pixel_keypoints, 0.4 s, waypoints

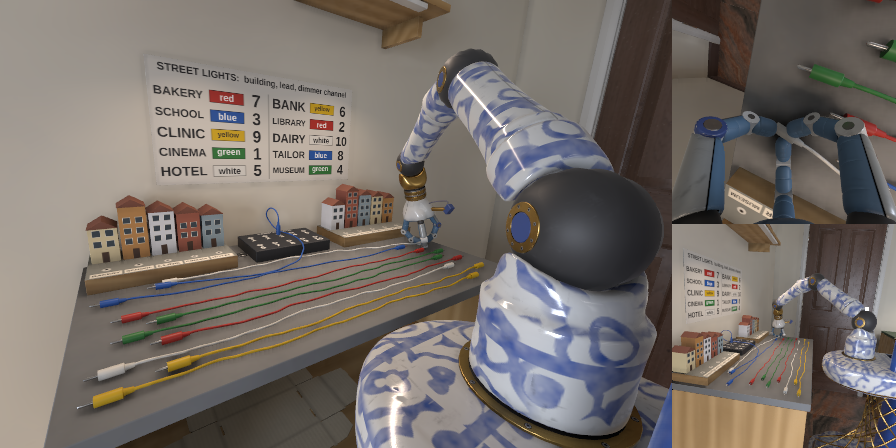R 262 61 923, 24 91 35, -90 34 -28, 13, tips 0 -17 131, 11 6 132, -12 6 132. Base. Camera 279, 4 -97 -25

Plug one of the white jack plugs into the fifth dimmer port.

R578460485587515484581519488t500514491i481490483m519490483 B500500500
